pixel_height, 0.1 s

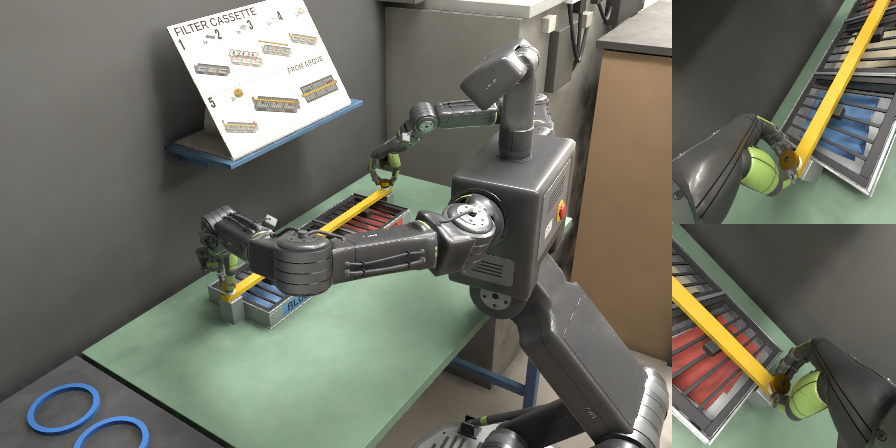R 100 816 1741, -1 100 0, -91 -1 41, 23, tips 15 28 124, 24 66 125, 6 66 124, -10 42 56, -22 42 51. L -278 814 1245, 0 100 -1, 37 -1 -93, 23, tips 15 -27 124, 23 -66 125, 6 -65 125, -10 -43 56, -22 -42 51. Base. Camera 915, -2 48 88, 100 5 0

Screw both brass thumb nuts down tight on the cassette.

R384179100500517500485t504523493i498488497m500492497r500499500l500500500 L228281101500517500485t501484496i499508498m500507498r500500500l501500500 B500500500
